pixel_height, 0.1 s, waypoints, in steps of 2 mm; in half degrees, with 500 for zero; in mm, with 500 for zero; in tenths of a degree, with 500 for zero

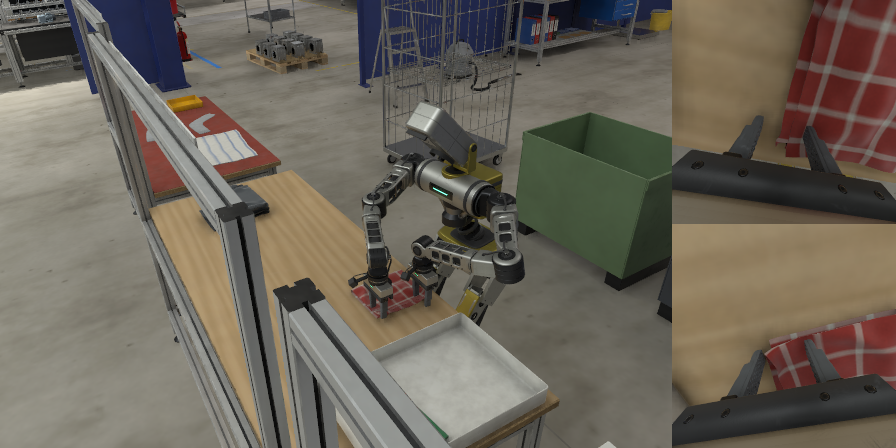R 73 1156 1372, 0 100 0, -47 0 88, 56. L 225 1159 1426, 0 100 -1, -46 1 89, 56. Base. Camera 1977, -3 51 86, 100 6 0

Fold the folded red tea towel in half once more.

R377308411501501500500 L422297409501500500499 B500500500
